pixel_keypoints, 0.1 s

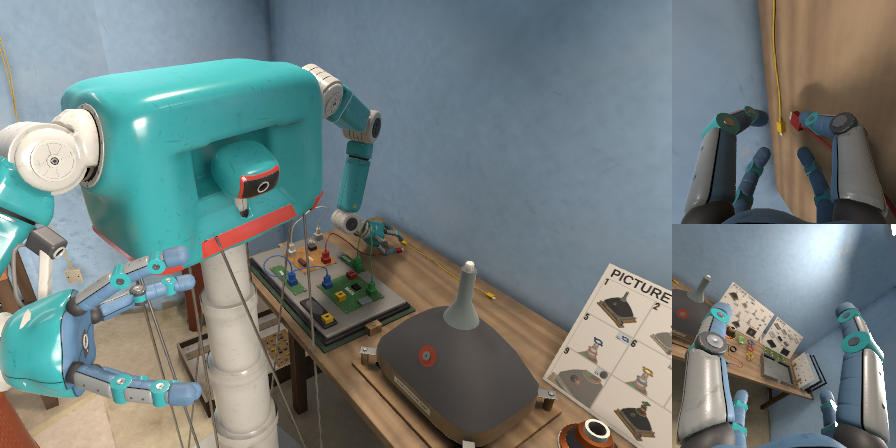R -132 91 392, 96 -6 27, 27 44 -85, 126, tips 0 -73 123, 72 0 123, 0 72 123, -72 0 123. L 187 59 1508, 74 31 59, -2 89 -45, 47, tips 0 30 123, 30 0 123, 0 -31 123, -30 0 124. Base. Camera 801, 0 -88 -47

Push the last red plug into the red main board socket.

R188685500 L531509502555537504556513501i500500500m500500500r500500500 B500500500
